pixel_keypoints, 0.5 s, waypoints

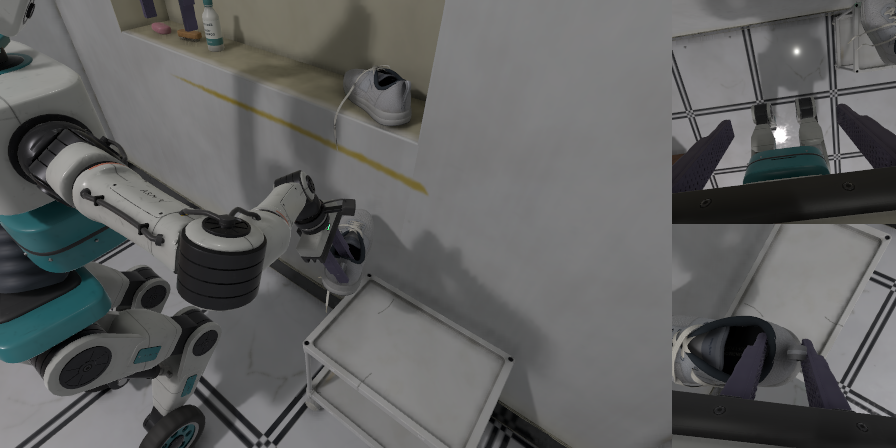R 22 102 854, 38 63 68, -29 78 -56, 41. L -335 -415 747, -2 73 68, 79 43 -44, 128. Camera 1369, 2 -73 -68

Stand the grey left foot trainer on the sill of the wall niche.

R465390486481434498483444526 L314109500
